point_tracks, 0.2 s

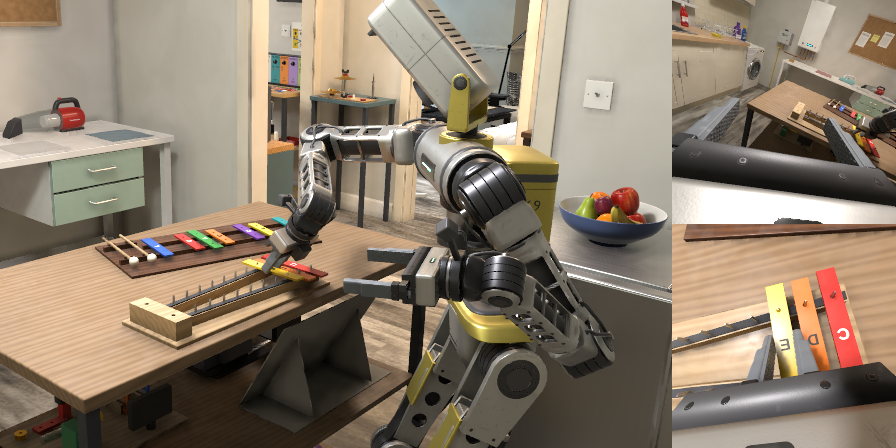R -145 95 1725, -51 62 59, 62 -21 76, 24. L 43 70 1157, -94 -6 33, 33 -34 88, 110. Base. Camera 1492, 4 -96 -29
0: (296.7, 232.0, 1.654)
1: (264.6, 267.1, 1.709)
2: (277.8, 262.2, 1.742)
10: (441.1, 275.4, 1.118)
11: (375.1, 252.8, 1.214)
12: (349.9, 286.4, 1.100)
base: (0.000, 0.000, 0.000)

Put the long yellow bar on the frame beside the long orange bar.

0: (296.5, 234.7, 1.655)
1: (265.8, 269.2, 1.713)
2: (276.0, 265.4, 1.739)
